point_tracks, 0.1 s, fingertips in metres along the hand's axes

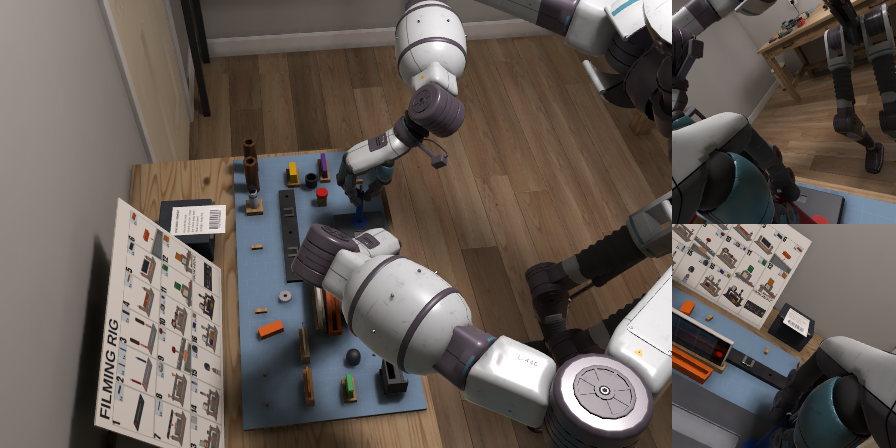R 56 -63 1375, -10 62 78, -99 -2 -11, 3, tips 21 46 152, 34 69 154, 8 70 154. L 77 104 1244, 3 54 84, -63 67 -40, 3, tips 22 -46 153, 34 -68 154, 8 -70 155. Base. Camera 1167, 1 -61 -79
0: (369.2, 153.7, 1.282)
1: (366.9, 193.6, 1.376)
2: (356.1, 193.4, 1.374)
3 thumb: (0.021, 0.046, 0.152)
4 index: (0.034, 0.069, 0.154)
5 middle: (0.008, 0.070, 0.154)
10: (376.3, 245.5, 1.143)
11: (371.3, 281.3, 1.239)
12: (378.4, 273.0, 1.248)
13 thumb: (0.022, -0.046, 0.153)
14 index: (0.034, -0.068, 0.154)
15 middle: (0.008, -0.070, 0.155)
base: (0.000, 0.000, 0.000)

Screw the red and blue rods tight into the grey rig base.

0: (369.3, 156.3, 1.276)
1: (365.6, 195.3, 1.372)
2: (357.0, 191.7, 1.375)
3 thumb: (0.022, 0.054, 0.150)
4 index: (0.033, 0.065, 0.153)
5 middle: (0.009, 0.065, 0.153)
10: (372.6, 242.5, 1.146)
11: (369.1, 278.9, 1.242)
12: (378.4, 274.8, 1.246)
13 thumb: (0.021, -0.056, 0.150)
14 index: (0.033, -0.063, 0.152)
15 middle: (0.008, -0.062, 0.152)
